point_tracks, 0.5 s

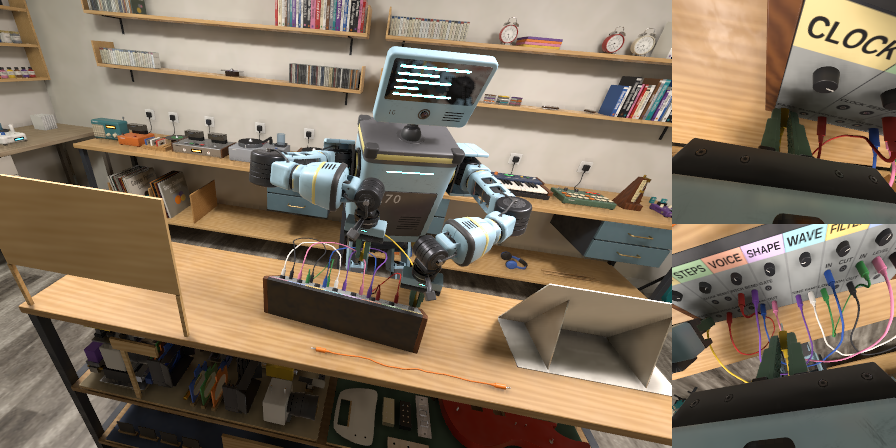R 78 90 924, -5 80 60, -96 -20 19, 11. L 242 239 943, -3 79 62, -96 -19 19, 11. Base. Camera 719, 8 -88 -47
0: (365.3, 220.8, 0.852)
1: (366.1, 254.1, 0.921)
2: (356.1, 251.8, 0.927)
10: (422.0, 274.1, 0.869)
11: (408.9, 299.8, 0.946)
12: (419.2, 302.1, 0.941)
base: (0.000, 0.000, 0.000)

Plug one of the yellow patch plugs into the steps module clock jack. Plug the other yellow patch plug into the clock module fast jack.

0: (365.0, 221.5, 0.850)
1: (364.2, 254.3, 0.921)
2: (357.6, 252.8, 0.925)
10: (422.0, 274.2, 0.871)
11: (410.6, 300.7, 0.945)
12: (417.2, 302.2, 0.942)
